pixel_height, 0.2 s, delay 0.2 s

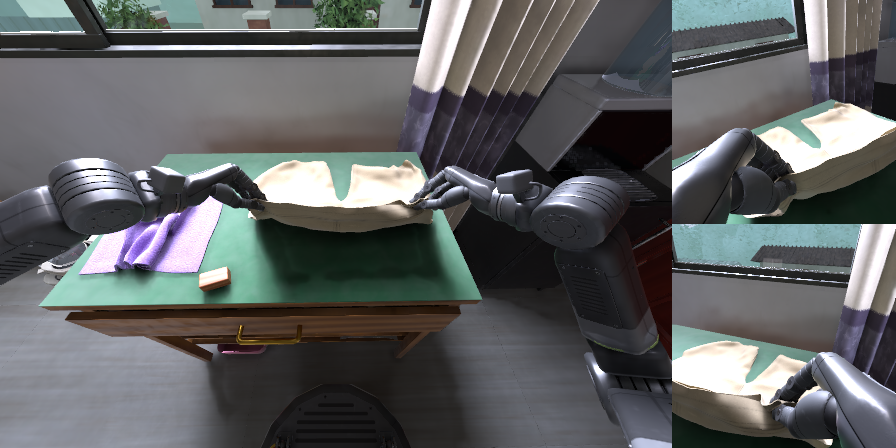R 170 322 327, -59 79 19, -1 -24 97, 0, tips 16 45 124, 23 53 126, 8 53 126, -12 47 122, -28 49 109. L -156 320 322, 52 85 12, -16 24 -96, 0, tips 17 -46 124, 22 -57 127, 4 -50 127, -13 -47 122, -27 -49 109. Base. Head 0 39. Camera 632, 0 76 65, 100 0 0

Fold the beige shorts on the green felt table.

R418229275493500500500t506542472i494471485m497485491r500500500l500500500 L257231276494505496500t505459473i496531485m502516490r500500500l500500500 B500500500
